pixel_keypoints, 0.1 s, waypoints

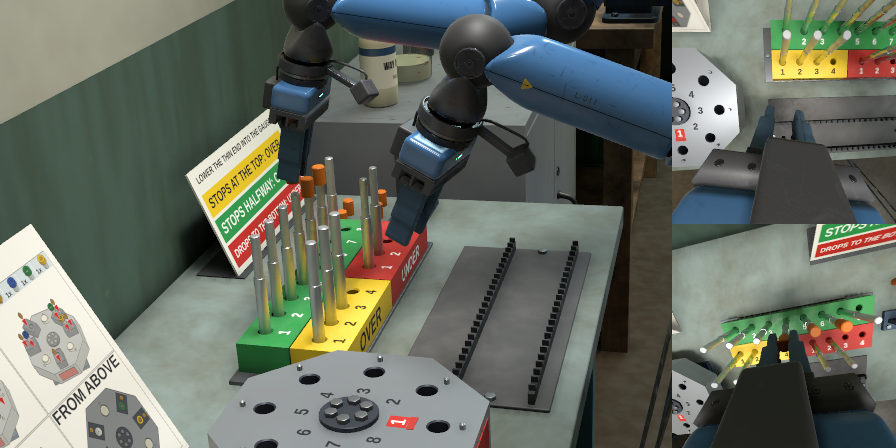R -57 -73 1466, -13 89 44, 31 -38 87, 17. L 80 1 1262, -28 80 54, 49 -36 79, 28. Base. Camera 681, -8 -92 -37

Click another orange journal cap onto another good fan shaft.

R466288501453422506458414496 L604367501579489500559512501 B500500500
